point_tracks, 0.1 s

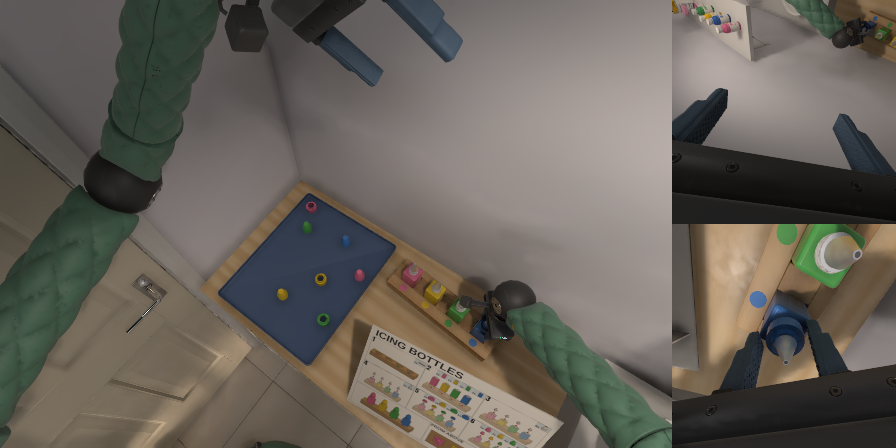R 399 268 1041, 6 49 87, 5 -87 49, 46. L 63 -157 378, 76 46 45, -44 -14 89, 110. Base. Camera 1169, -6 -49 -87
0: (500.4, 311.4, 0.937)
1: (488.4, 337.6, 1.025)
2: (484.9, 312.5, 1.057)
10: (300.5, -36.4, 0.324)
11: (366.6, 72.2, 0.436)
12: (448.8, 40.0, 0.321)
base: (0.000, 0.000, 0.000)

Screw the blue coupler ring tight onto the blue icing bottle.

0: (500.6, 311.0, 0.936)
1: (492.7, 336.7, 1.025)
2: (481.0, 312.7, 1.057)
10: (300.7, -36.7, 0.324)
11: (366.7, 72.1, 0.436)
12: (448.9, 39.8, 0.321)
